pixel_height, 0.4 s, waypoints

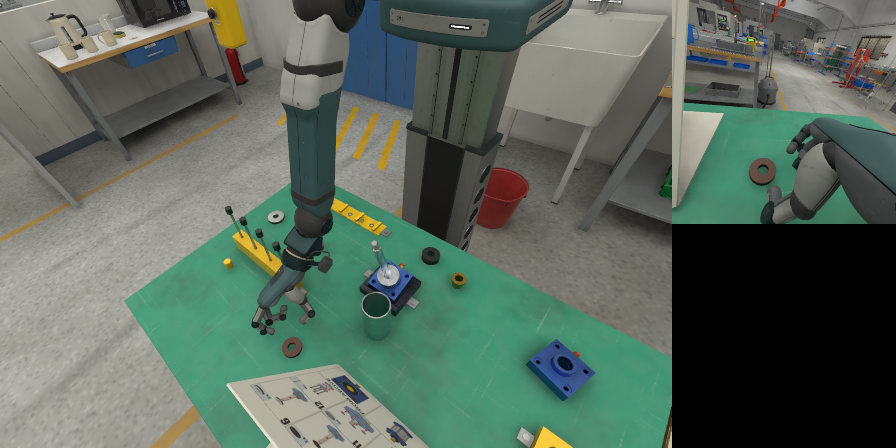R -165 613 293, 15 88 -46, -95 0 -31, 34, tips 15 13 109, 16 80 110, 6 43 74. Base. Camera 645, -8 72 69, 99 11 0

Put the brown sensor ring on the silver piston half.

R292348001501496500501t500500500i500500500m500500500
